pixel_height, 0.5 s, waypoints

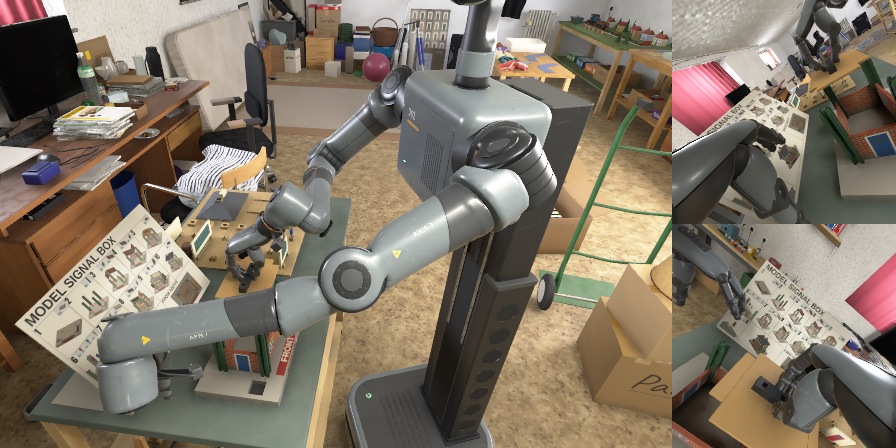R -199 622 694, -1 100 0, -99 -1 13, 11, tips 16 33 123, 25 60 124, 6 60 124, -14 43 57. L -333 674 492, -10 96 25, 34 27 -90, 96, tips 17 13 122, 29 -106 123, 6 -107 125, -18 -107 121. Base. Camera 829, 1 57 82, 100 -1 0

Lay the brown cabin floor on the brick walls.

R246291201499499500489t502514495i499492497m500493497r500500500 L163362155 B500500500
